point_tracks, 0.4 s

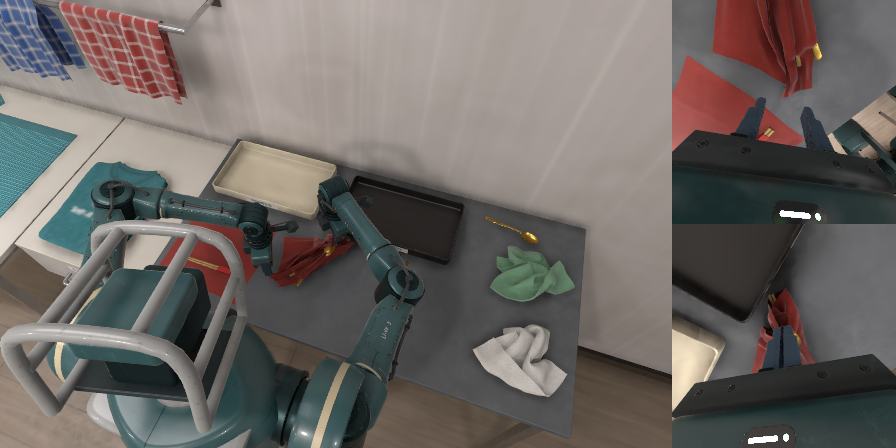R 3 35 1244, 4 55 83, 45 73 -51, 2. L -183 103 1194, 3 55 83, 10 83 -55, 50. Base. Camera 1122, -3 -56 -83
0: (334.4, 210.7, 1.144)
1: (334.3, 232.5, 1.250)
2: (337.9, 238.4, 1.238)
10: (259.1, 238.0, 1.094)
11: (267.1, 272.9, 1.175)
12: (266.7, 250.0, 1.214)
base: (0.000, 0.000, 0.000)

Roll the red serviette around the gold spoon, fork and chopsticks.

0: (339.6, 223.8, 1.118)
1: (339.6, 245.1, 1.223)
2: (342.0, 251.2, 1.212)
10: (259.1, 238.0, 1.094)
11: (267.2, 272.9, 1.175)
12: (266.7, 250.0, 1.214)
